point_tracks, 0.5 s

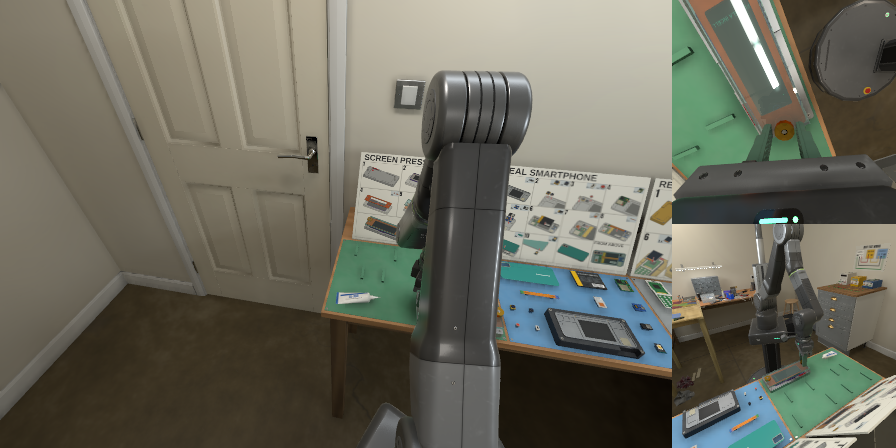R 237 201 831, 0 78 63, -51 54 -67, 33. Base. Camera 726, 0 -78 -63
0: (431.4, 266.5, 0.756)
1: (425.6, 290.5, 0.849)
2: (419.4, 304.3, 0.813)
base: (0.000, 0.000, 0.000)

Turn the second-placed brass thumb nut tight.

0: (431.3, 266.6, 0.756)
1: (416.0, 290.4, 0.850)
2: (429.2, 304.5, 0.813)
